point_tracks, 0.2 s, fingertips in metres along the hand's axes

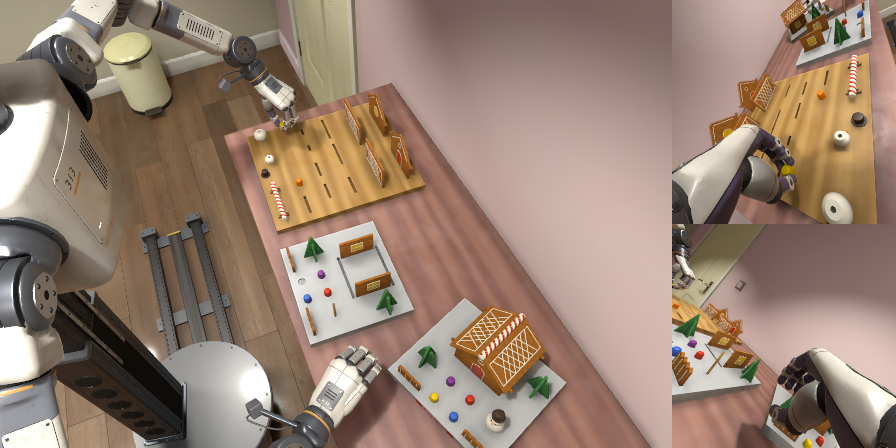R 36 269 989, 43 -3 90, 38 -90 -21, 30, tips 15 24 124, 21 69 126, 4 69 125, -12 70 122, -27 72 109. L -149 -278 1448, 7 58 81, -87 -36 33, 10, tips 15 -33 125, 24 -57 125, 6 -58 125, -10 -41 58, -22 -41 52. Base. Camera 1070, -7 -58 -81
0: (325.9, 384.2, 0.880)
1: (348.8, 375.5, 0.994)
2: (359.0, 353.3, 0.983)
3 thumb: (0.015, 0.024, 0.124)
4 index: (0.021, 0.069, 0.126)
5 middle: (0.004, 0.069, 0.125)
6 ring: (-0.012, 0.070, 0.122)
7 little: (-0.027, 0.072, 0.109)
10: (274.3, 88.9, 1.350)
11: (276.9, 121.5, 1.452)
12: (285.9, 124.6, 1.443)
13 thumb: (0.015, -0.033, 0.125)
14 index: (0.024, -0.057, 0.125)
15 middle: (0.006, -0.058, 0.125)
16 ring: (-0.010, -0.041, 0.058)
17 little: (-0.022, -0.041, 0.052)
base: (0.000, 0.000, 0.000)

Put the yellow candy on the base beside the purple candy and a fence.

0: (325.8, 384.4, 0.880)
1: (348.7, 375.7, 0.994)
2: (359.0, 353.4, 0.983)
3 thumb: (0.015, 0.024, 0.125)
10: (273.2, 87.3, 1.316)
11: (277.4, 121.3, 1.416)
12: (283.6, 123.4, 1.410)
13 thumb: (0.016, -0.042, 0.122)
14 index: (0.023, -0.052, 0.124)
15 middle: (0.006, -0.055, 0.123)
16 ring: (-0.010, -0.042, 0.058)
17 little: (-0.021, -0.041, 0.052)
